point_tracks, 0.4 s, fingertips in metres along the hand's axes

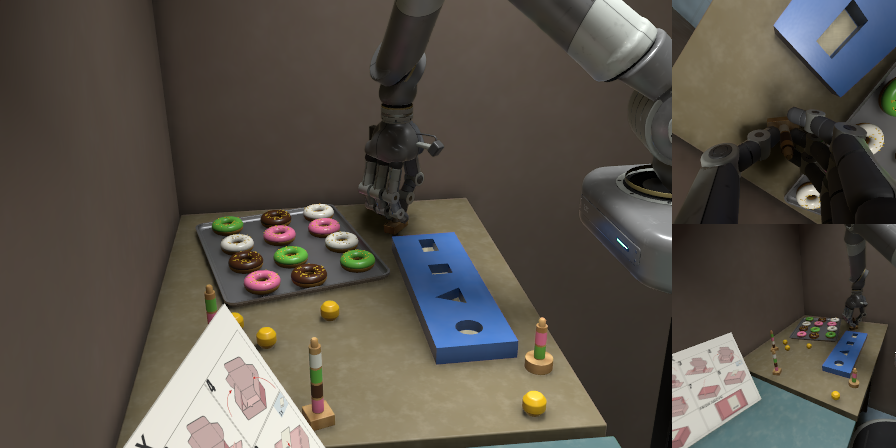R 117 -34 1496, 2 92 40, -70 29 -65, 11, tips 0 -17 175, 30 13 177, 0 17 178, -30 14 177. Camera 629, -3 -91 -40
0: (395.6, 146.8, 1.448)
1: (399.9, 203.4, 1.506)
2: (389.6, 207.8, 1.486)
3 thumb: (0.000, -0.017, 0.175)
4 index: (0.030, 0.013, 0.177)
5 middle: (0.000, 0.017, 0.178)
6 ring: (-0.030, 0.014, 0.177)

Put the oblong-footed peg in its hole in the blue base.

0: (399.7, 135.3, 1.422)
1: (401.8, 194.3, 1.476)
2: (395.9, 197.3, 1.462)
3 thumb: (0.000, -0.012, 0.173)
5 middle: (0.000, 0.011, 0.176)
6 ring: (-0.030, 0.013, 0.177)
